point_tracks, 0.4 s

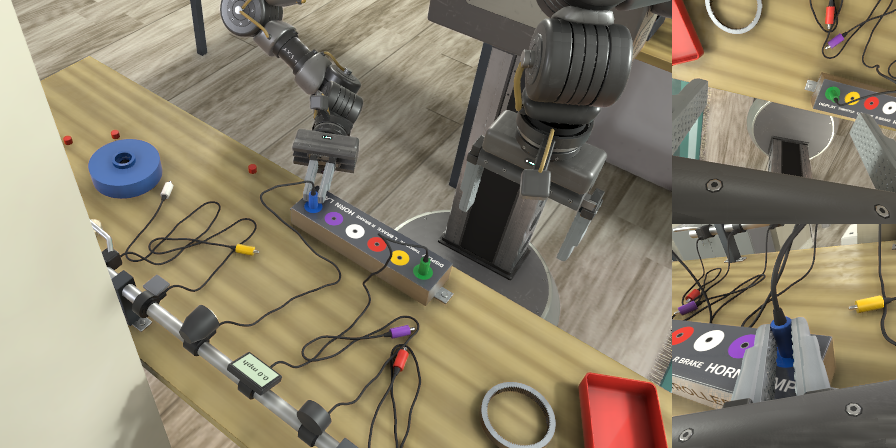R -36 -52 1077, -19 81 -55, -98 -17 10, 14. L 202 -2 713, -4 67 74, -81 -45 36, 110. Base. Camera 826, 4 -67 -74
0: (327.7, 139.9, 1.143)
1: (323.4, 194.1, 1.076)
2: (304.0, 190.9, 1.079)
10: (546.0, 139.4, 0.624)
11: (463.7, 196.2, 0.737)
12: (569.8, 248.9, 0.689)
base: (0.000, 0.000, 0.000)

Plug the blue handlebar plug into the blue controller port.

0: (327.2, 141.8, 1.146)
1: (326.4, 197.3, 1.080)
2: (300.8, 193.2, 1.084)
10: (545.3, 141.1, 0.624)
11: (463.1, 197.7, 0.737)
12: (569.3, 250.4, 0.689)
